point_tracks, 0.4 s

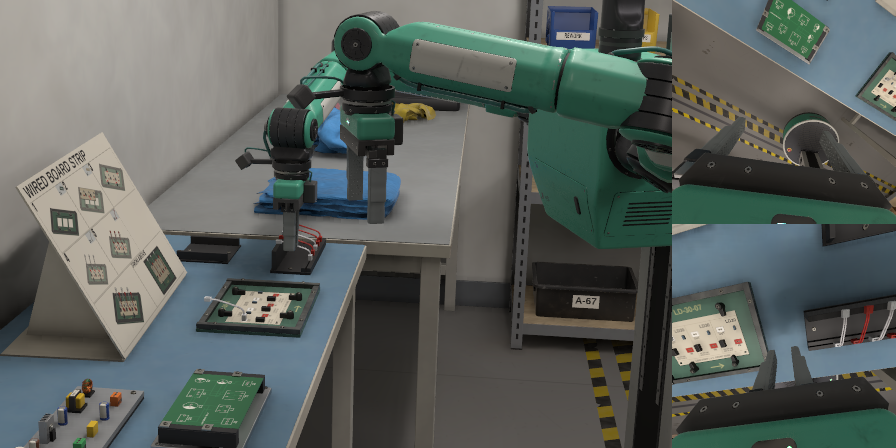R -82 32 2030, -2 97 26, 13 -25 96, 22. L 38 -29 1458, -1 96 27, -20 -27 94, 110. Base. Camera 653, 1 -96 -27
0: (290.6, 176.2, 1.998)
1: (287.9, 244.0, 2.010)
2: (291.9, 237.7, 2.050)
10: (365.9, 109.8, 1.426)
11: (353.3, 189.2, 1.520)
12: (375.8, 214.0, 1.397)
base: (0.000, 0.000, 0.000)

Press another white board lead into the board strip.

0: (307.1, 170.3, 2.080)
1: (304.7, 235.5, 2.092)
2: (308.2, 229.6, 2.132)
10: (366.0, 109.4, 1.426)
11: (353.3, 188.9, 1.520)
12: (375.9, 213.6, 1.397)
